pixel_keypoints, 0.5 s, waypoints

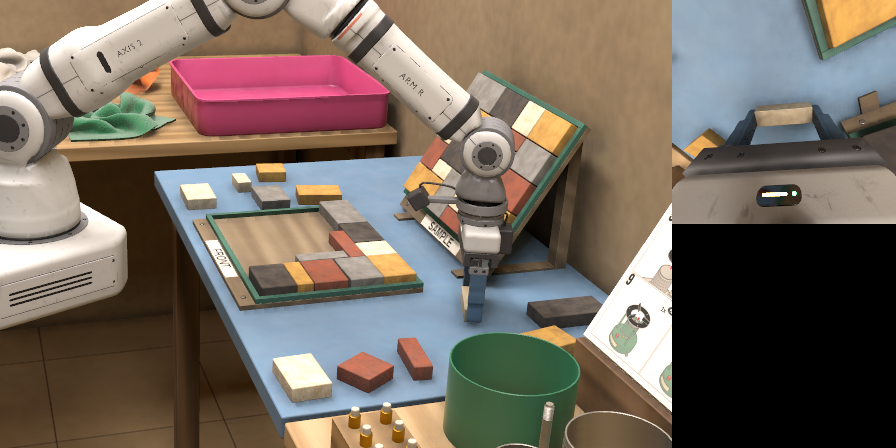R 191 106 1503, -5 93 37, 5 -36 93, 76. Camera 661, 5 -93 -37

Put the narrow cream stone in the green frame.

R636451496630590499626552493
